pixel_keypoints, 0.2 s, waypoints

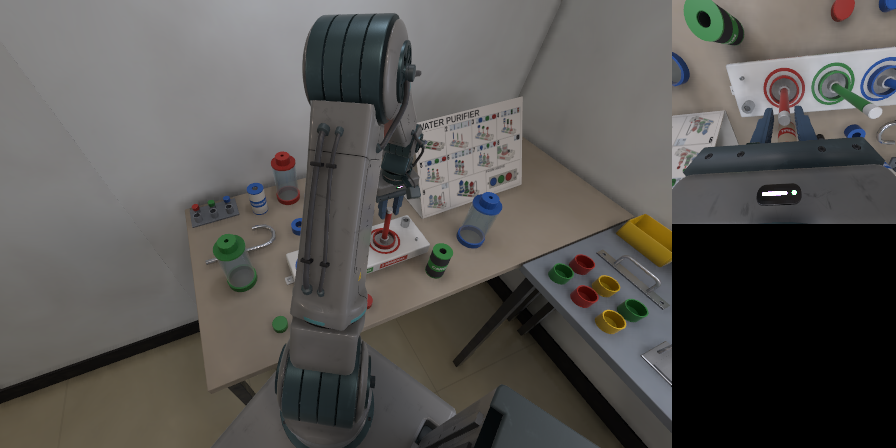R 139 -33 822, 0 66 75, -93 28 -25, 30. Base. Head -52 49. Camera 1610, 0 -66 -76

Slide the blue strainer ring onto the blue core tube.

R558398440567448454535463442 B500500500 E500500
